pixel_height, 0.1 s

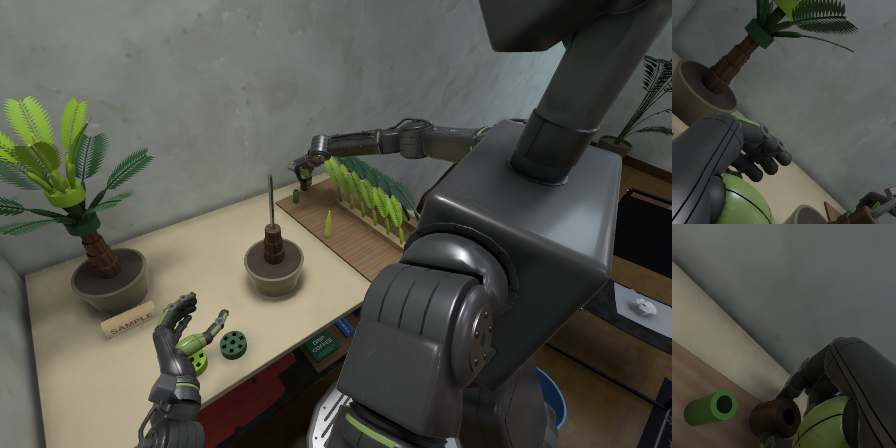R -54 679 988, 14 98 11, -65 1 76, 13, tips 16 28 124, 16 67 125, 7 44 64, -10 41 58, -22 41 52. L -197 538 350, 38 8 92, 92 2 -39, 58, tips 15 -11 124, 21 -83 126, 4 -83 125, -13 -84 122, -28 -85 109. Base. Camera 745, 6 66 75, 100 -9 0

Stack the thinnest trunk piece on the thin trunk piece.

R305175105500497500487t501512497i502486496m500500499r500500500l500500500 L205307207500500500501t500500500i500500500m500500500r500500500 B500500500
